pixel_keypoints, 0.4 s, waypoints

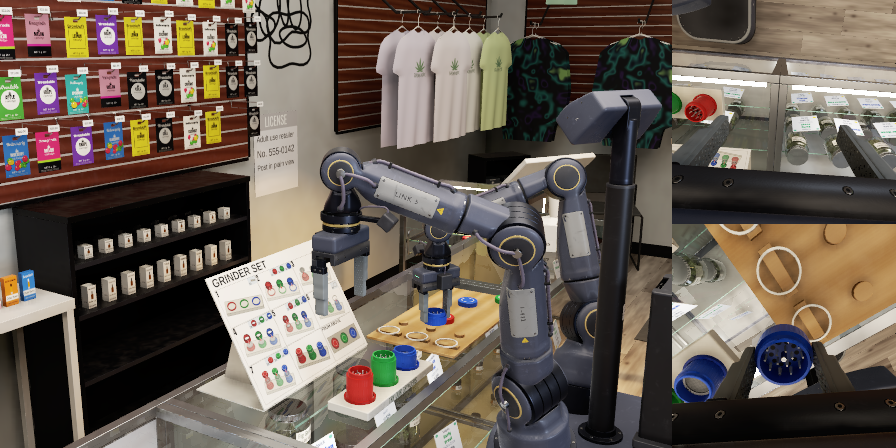R 243 222 1862, 1 97 24, 88 -12 46, 55. L 10 127 1304, 0 97 23, -55 19 -81, 110. Base. Camera 748, 0 -97 -23

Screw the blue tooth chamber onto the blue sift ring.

R579579457577660449578645466 L504507500483625500524594500
